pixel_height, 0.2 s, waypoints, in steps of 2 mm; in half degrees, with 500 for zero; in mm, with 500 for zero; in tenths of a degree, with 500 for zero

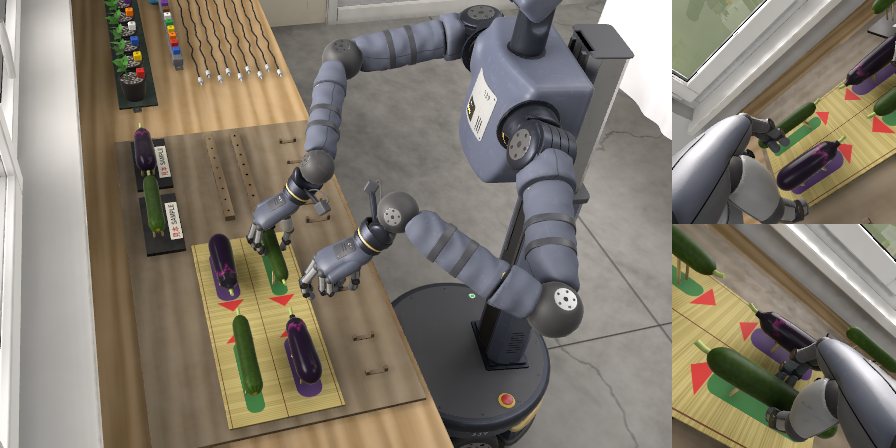R -67 1197 1172, 2 100 -3, -95 1 -30, 29, tips 15 23 124, 23 67 125, 6 68 125, -10 43 56, -22 42 51. L 58 1070 948, 0 100 0, 97 0 23, 66, tips 15 -6 124, 24 -87 126, 6 -87 126, -10 -41 66, -21 -39 60. Base. Camera 2042, 4 69 72, 100 -6 0

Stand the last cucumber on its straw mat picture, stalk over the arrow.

R272246423500500500485t501519495i500491498m500492497r500500500l501500500 L330287486500500500501t500500500i500500500m500500500r500500499l500500500 B500500500
